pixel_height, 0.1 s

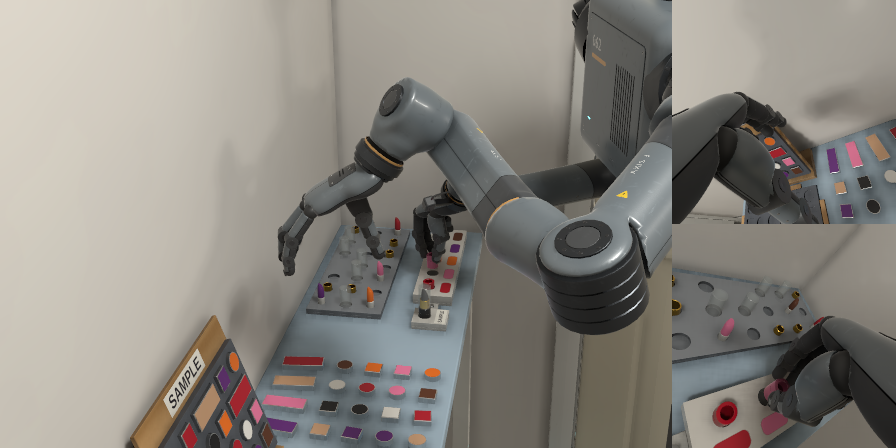R 146 770 1523, 0 100 -1, -46 1 89, 12, tips 17 33 123, 25 62 125, 6 63 124, -14 42 56. L -26 547 1093, 0 100 0, 100 0 6, 96, tips 17 13 122, 29 -106 123, 6 -107 125, -18 -107 121. Base. Camera 821, -2 42 91, 100 4 0

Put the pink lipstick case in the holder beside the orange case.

R431253049500500500488t501511497i500494498m500494497r500500500 L333252274 B500500500
